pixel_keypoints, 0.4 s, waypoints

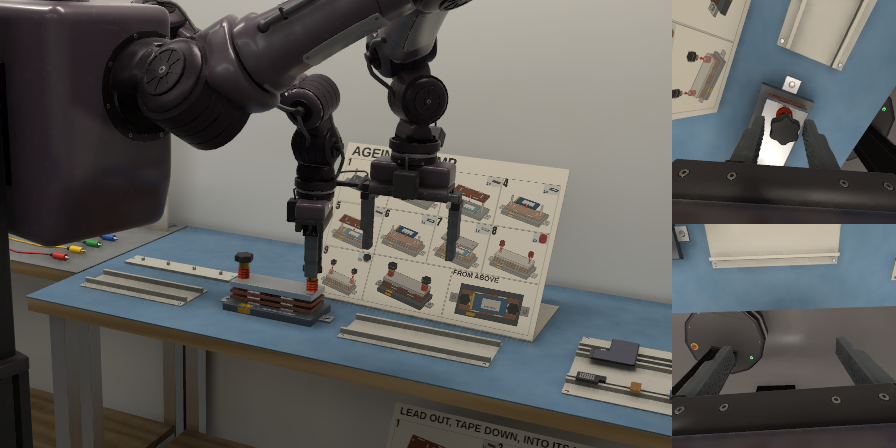R 102 30 1206, -4 96 27, 94 13 -32, 110. L -39 70 1449, -3 96 27, -13 26 -96, 41. Base. Camera 549, 4 -96 -27

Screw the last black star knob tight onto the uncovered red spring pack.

R576406500527522500616540500 L478458500490568506464554494 B500500500
